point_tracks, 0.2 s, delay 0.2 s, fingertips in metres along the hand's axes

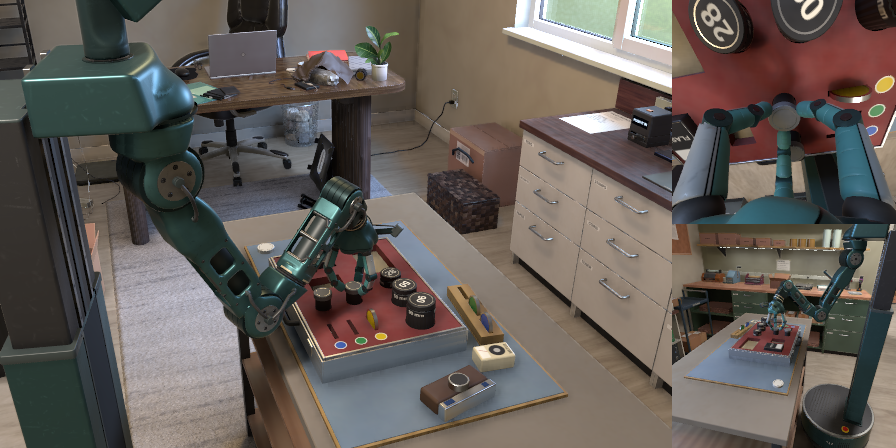R 38 127 1473, 1 90 44, -36 42 -83, 35, tips 0 -25 152, 22 13 152, -23 13 152. Base. Camera 885, -1 -89 -45
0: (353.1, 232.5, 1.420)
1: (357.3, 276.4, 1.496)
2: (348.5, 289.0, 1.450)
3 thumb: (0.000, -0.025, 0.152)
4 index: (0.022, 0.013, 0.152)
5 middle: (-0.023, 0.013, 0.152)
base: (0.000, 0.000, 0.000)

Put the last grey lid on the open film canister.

0: (353.1, 226.0, 1.413)
1: (357.6, 270.0, 1.491)
2: (348.1, 283.4, 1.442)
3 thumb: (0.000, -0.027, 0.152)
4 index: (0.024, 0.014, 0.152)
5 middle: (-0.025, 0.015, 0.153)
base: (0.000, 0.000, 0.001)
